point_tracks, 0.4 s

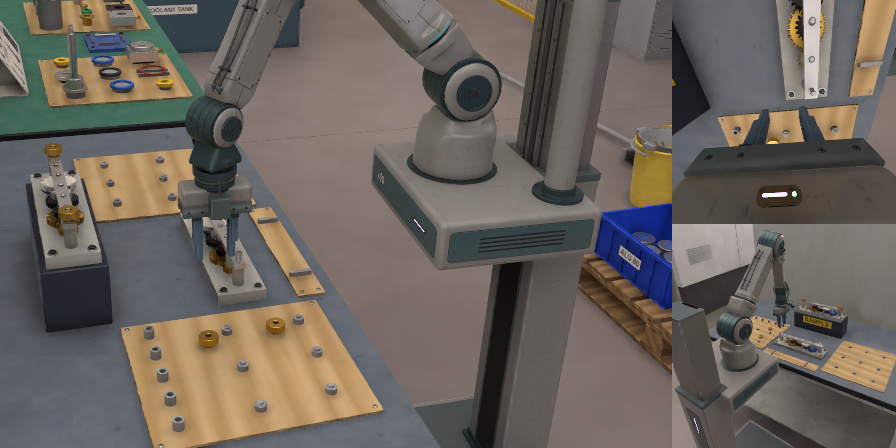R -198 42 1581, -5 89 46, 94 -10 31, 42. Base. Camera 870, 5 -89 -46
0: (213.8, 182.3, 1.526)
1: (195.4, 250.6, 1.572)
2: (232.5, 246.4, 1.591)
base: (0.000, 0.000, 0.000)

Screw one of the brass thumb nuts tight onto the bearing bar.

0: (209.7, 211.3, 1.439)
1: (190.4, 282.7, 1.485)
2: (229.8, 278.0, 1.503)
